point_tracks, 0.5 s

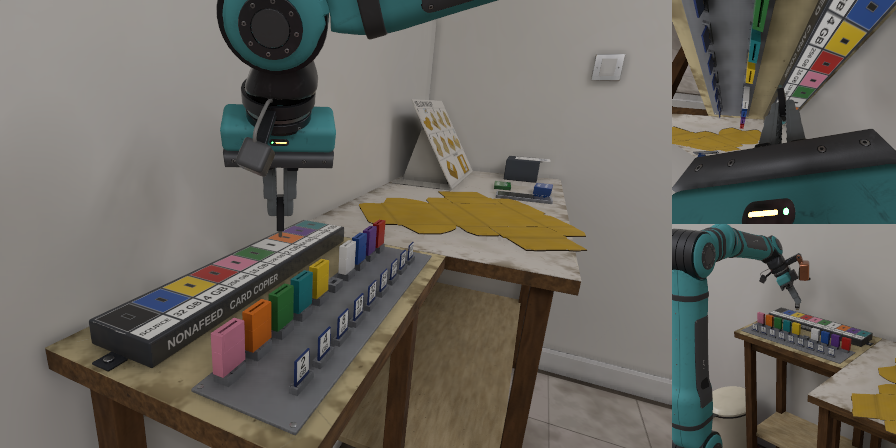R -67 -24 501, -9 68 72, -99 1 -12, 8. Camera 258, 4 -96 -29
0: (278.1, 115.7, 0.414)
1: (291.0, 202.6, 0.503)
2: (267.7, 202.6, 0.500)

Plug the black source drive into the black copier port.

0: (198.6, 116.1, 0.366)
1: (197.9, 212.2, 0.450)
2: (178.6, 214.4, 0.439)
